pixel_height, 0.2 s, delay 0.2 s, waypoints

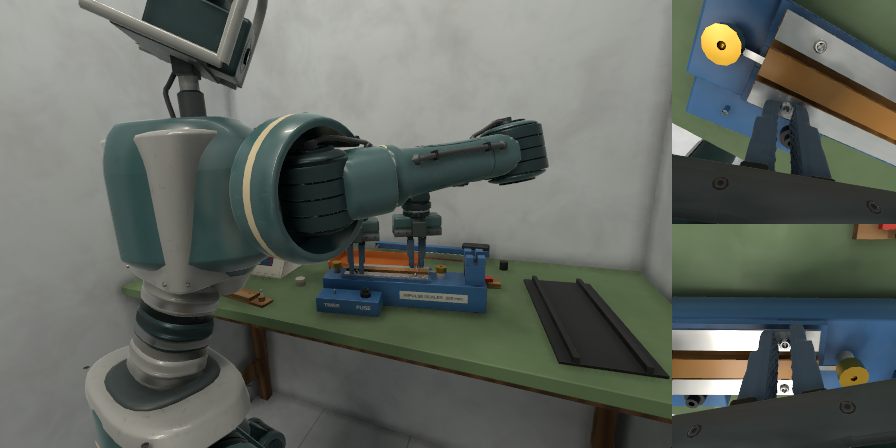R 183 299 809, 0 100 0, 100 0 -4, 12. L 33 298 786, -1 100 0, 100 1 -4, 12. Base. Camera 391, -1 23 97, 100 6 0

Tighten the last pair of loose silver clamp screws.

R414261092500428500500 L357267092500427500500 B500500500
